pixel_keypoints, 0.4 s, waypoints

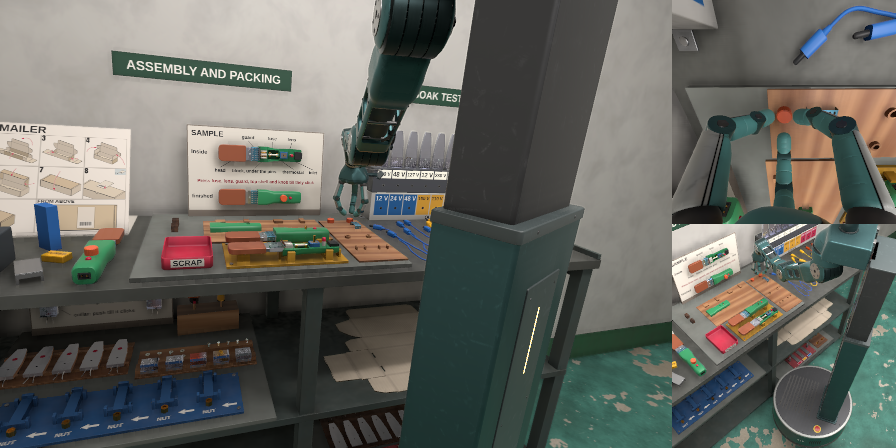R 47 -42 1296, -8 96 26, -20 24 -95, 27, tips 0 -22 152, 19 11 152, -19 11 152. Base. Camera 357, 8 -96 -27

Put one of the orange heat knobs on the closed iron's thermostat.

R516434503514486507511492500t500500500i500500500m500500500 B500500500
